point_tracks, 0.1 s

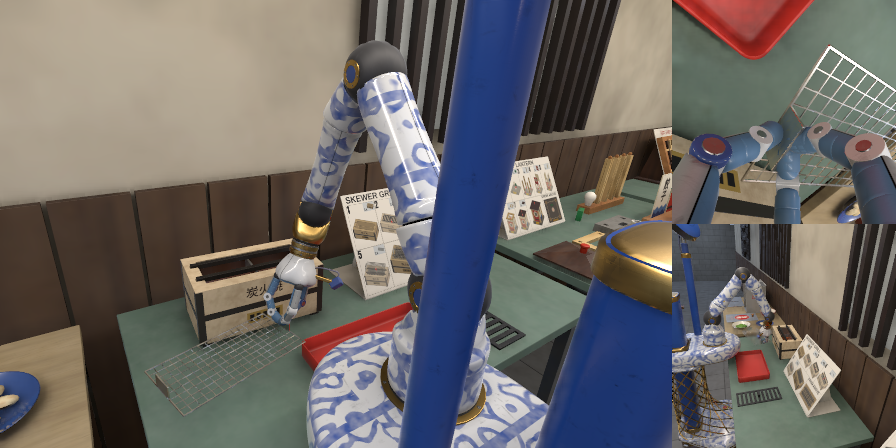R -116 209 865, -29 95 9, -61 -11 -79, 2, tips 0 -9 147, 6 7 142, -6 7 142. Base. Camera 625, 5 -92 -38
0: (297.3, 266.7, 0.855)
1: (285.3, 318.1, 0.874)
2: (278.0, 318.8, 0.856)
3: (0.000, -0.009, 0.147)
4: (0.006, 0.007, 0.142)
5: (-0.006, 0.007, 0.142)
base: (0.000, 0.000, 0.000)

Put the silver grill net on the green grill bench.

0: (294.2, 276.1, 0.859)
1: (281.7, 327.1, 0.877)
2: (275.3, 327.9, 0.861)
3: (0.000, 0.010, 0.136)
4: (-0.004, -0.004, 0.132)
5: (0.004, -0.005, 0.133)
